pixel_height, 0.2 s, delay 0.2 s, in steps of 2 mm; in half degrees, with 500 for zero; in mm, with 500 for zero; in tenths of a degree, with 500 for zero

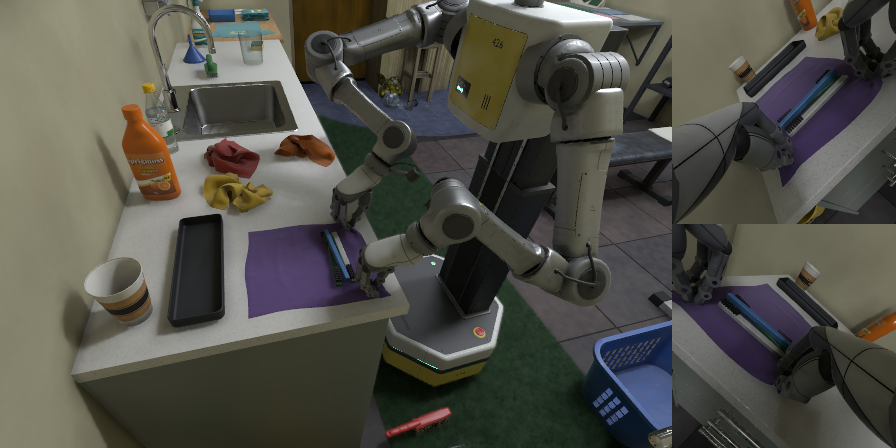R 53 573 656, -3 100 -2, -91 -4 -42, 0, tips 18 48 132, 25 60 135, 7 59 134, -11 57 132. L 97 573 464, -4 100 0, 100 4 4, 0, tips 18 -46 135, 25 -57 136, 7 -55 136, -11 -51 131. Base. Camera 1505, 2 66 75, 100 -3 0

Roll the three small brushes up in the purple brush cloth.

R349218473501499500500t502525488i497483493m499492497r500499500 L373278473500501500500t505463481i495523490m499512493r500500500
